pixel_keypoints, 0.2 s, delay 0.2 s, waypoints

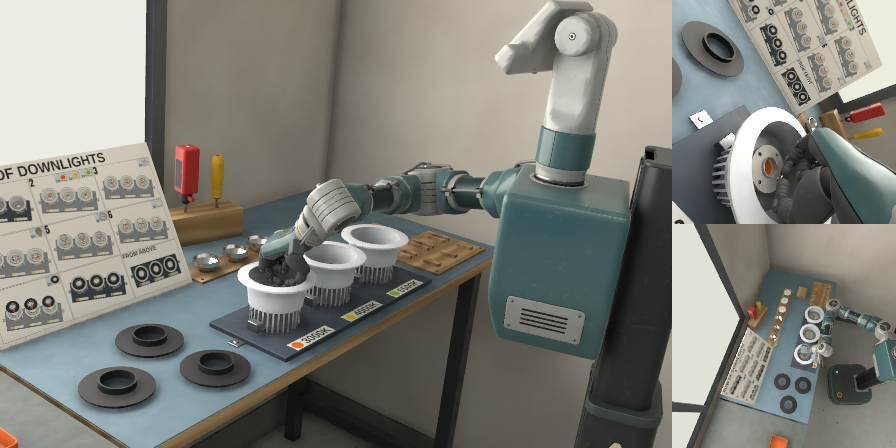R -97 116 1452, 4 82 56, -90 -22 38, 0, tips 18 35 106, 19 54 108, 6 43 69, -10 41 62, -21 39 56. Base. Camera 664, 9 -94 -33

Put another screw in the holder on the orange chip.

R441514499451594499442590499t500498500i500502500m500500500r500500500l500500500 B500500500
